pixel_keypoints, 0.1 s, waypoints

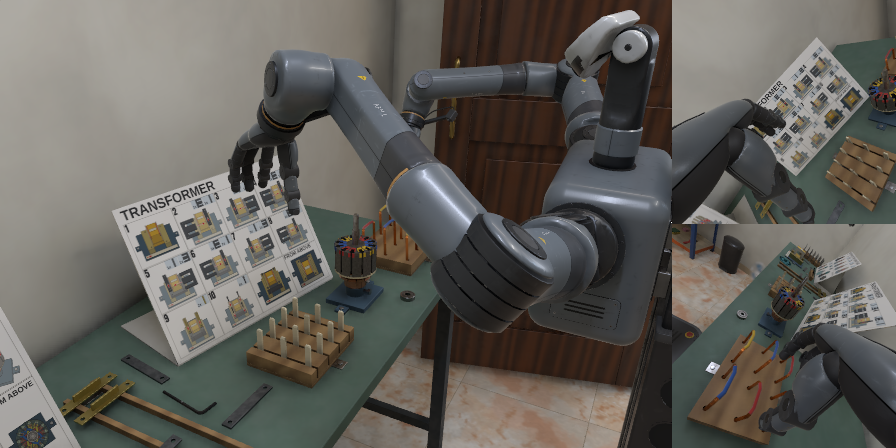R 165 -97 1490, 4 92 39, -58 34 -74, 49, tips 17 1 123, 28 91 125, 6 43 75, -13 40 67. L -95 -47 944, -1 90 43, 56 36 -74, 96, tips 17 13 122, 29 -106 123, 6 -107 125, -18 -107 121. Base. Camera 704, 0 -91 -42

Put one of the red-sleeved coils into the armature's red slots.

R566385510573450508560462512t500500500i501501500m500500500r500500500 L432345495454479493419443495 B500500500
